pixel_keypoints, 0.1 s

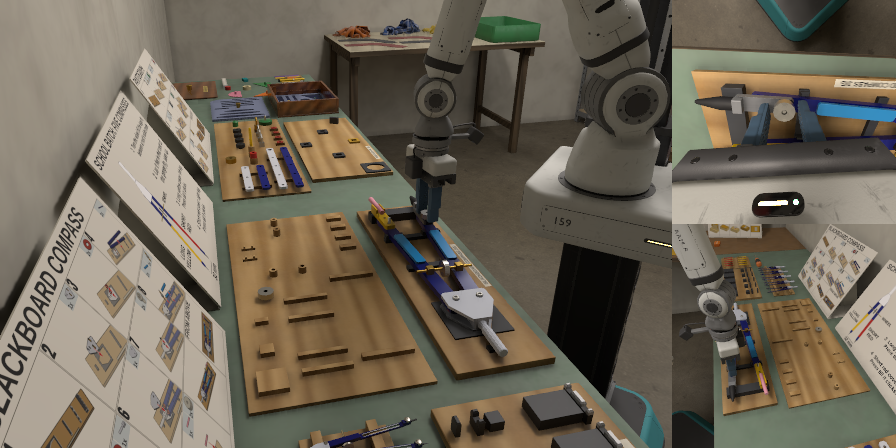R 176 -25 1097, 1 90 44, 34 40 -85, 33. Base. Camera 511, -1 -90 -44

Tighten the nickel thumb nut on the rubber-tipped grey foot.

R593391500578475494601486507 B500500500
